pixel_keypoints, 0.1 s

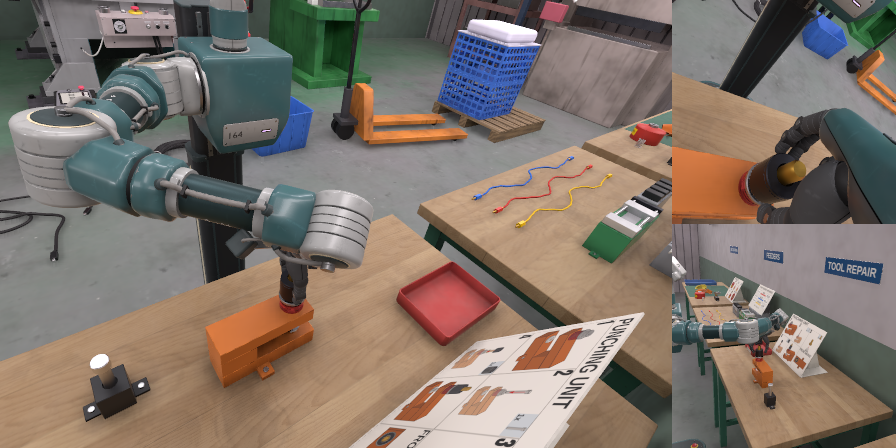R -68 94 583, -14 78 61, -27 -63 73, 50, tips 16 15 124, 24 80 125, 7 80 125, -10 41 60, -22 40 54. Base. Camera 593, 14 -78 -61

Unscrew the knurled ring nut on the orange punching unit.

R463500499461608503454564497t499500500i499499500m500499500r500500504l501500503 B500500500
